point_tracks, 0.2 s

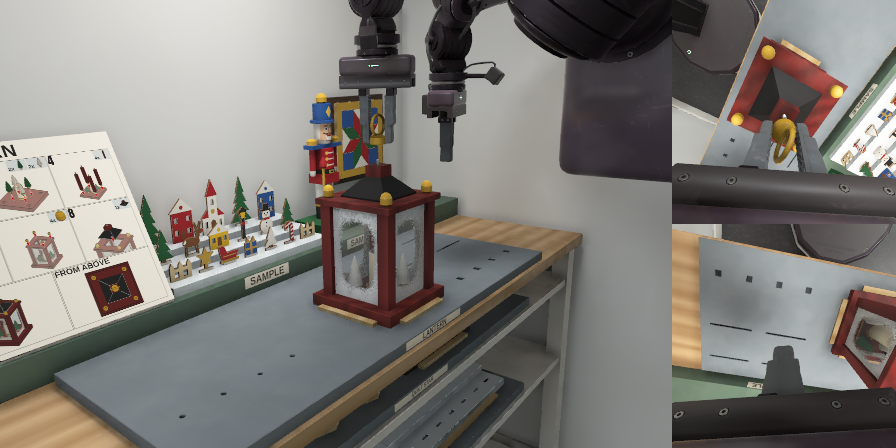R 210 -131 1057, 3 97 25, -42 24 -87, 0. L 66 -140 881, 3 96 26, -96 -5 29, 24. Base. Camera 391, -3 -97 -26
0: (446.7, 89.3, 1.027)
1: (446.7, 153.4, 1.066)
2: (444.1, 154.8, 1.049)
10: (375.3, 55.6, 0.850)
11: (362.9, 134.5, 0.888)
12: (390.2, 134.5, 0.875)
base: (0.000, 0.000, 0.000)

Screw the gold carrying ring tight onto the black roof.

10: (376.9, 61.0, 0.853)
11: (371.0, 139.5, 0.886)
12: (383.4, 139.7, 0.881)
